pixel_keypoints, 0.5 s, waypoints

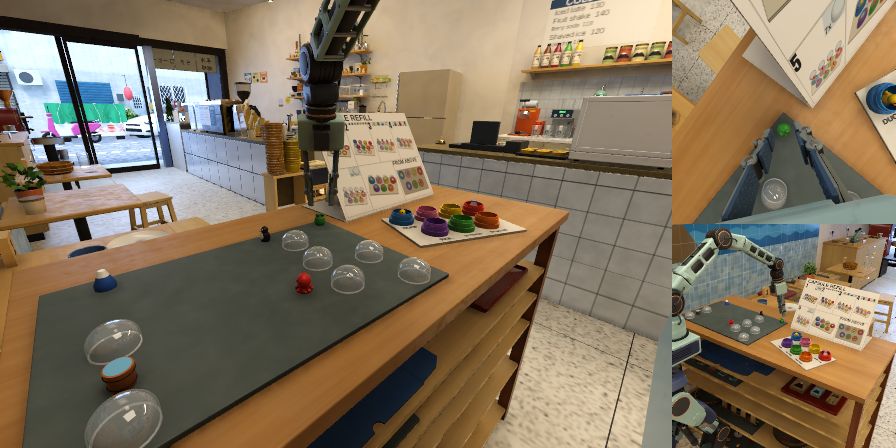R -36 -67 726, -3 84 54, 100 -2 7, 35. Base. Camera 272, 1 -94 -35

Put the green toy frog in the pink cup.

R483403505472475503495474506 B500500500
